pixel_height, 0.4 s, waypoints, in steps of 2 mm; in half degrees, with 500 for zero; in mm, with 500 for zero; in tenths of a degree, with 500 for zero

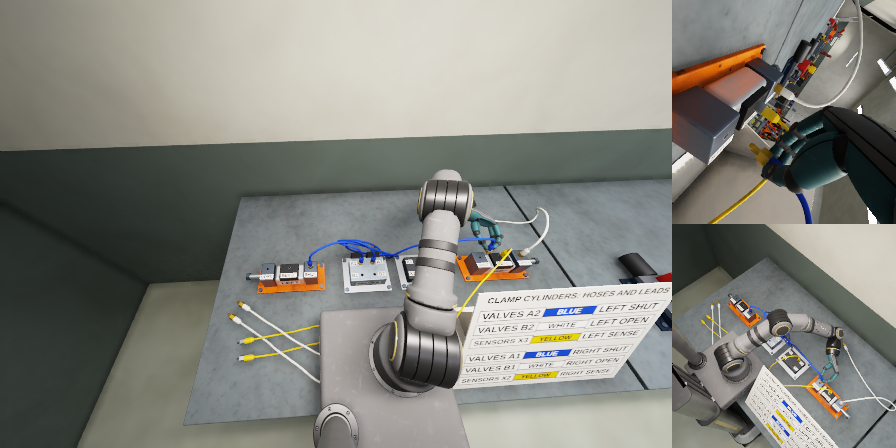R 454 571 336, 5 29 -96, 100 0 6, 8, tips 15 28 104, 19 50 105, 6 47 105. Base. Camera 1544, 0 81 59, 100 0 0

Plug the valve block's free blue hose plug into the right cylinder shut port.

R487247482499500500492t499521492i498489496m499490495 B500500500
